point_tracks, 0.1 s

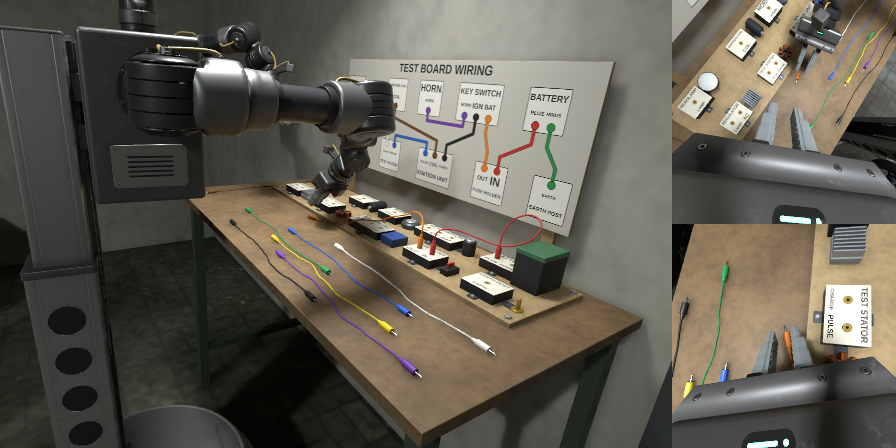R -62 -69 1261, -53 56 64, 65 -21 73, 20. L -157 -322 1324, 38 92 0, -56 23 -79, 21. Base. Camera 415, 6 -94 -33
0: (335.8, 174.5, 1.185)
1: (309.6, 201.0, 1.247)
2: (318.8, 198.8, 1.276)
10: (270.0, 84.2, 1.324)
11: (280.3, 120.1, 1.308)
12: (288.9, 119.5, 1.340)
base: (0.000, 0.000, 0.000)

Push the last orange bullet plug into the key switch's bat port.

0: (335.5, 176.1, 1.186)
1: (309.3, 202.5, 1.248)
2: (318.6, 200.2, 1.277)
10: (270.1, 84.2, 1.324)
11: (280.4, 120.1, 1.308)
12: (289.0, 119.6, 1.340)
